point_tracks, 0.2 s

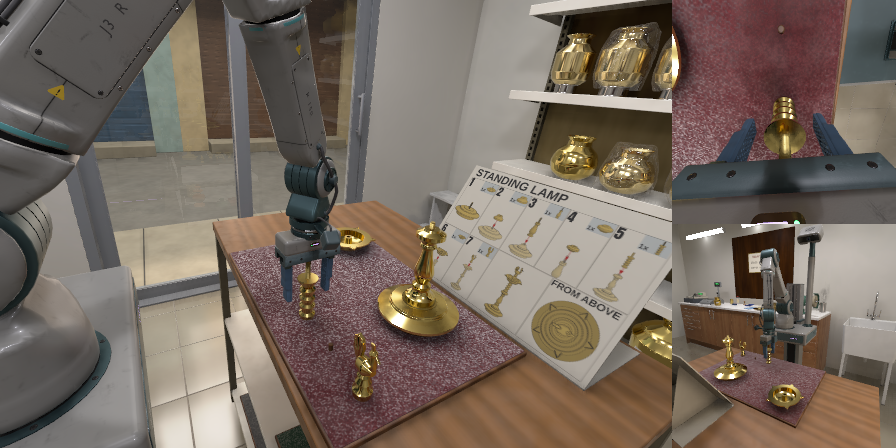R -56 124 646, -6 92 40, -85 16 -50, 69. Camera 447, 6 -92 -40
0: (307.7, 230.9, 0.598)
1: (325.9, 281.8, 0.668)
2: (284.6, 293.8, 0.623)

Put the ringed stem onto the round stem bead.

0: (307.7, 230.9, 0.598)
1: (318.4, 283.9, 0.660)
2: (292.9, 291.4, 0.632)
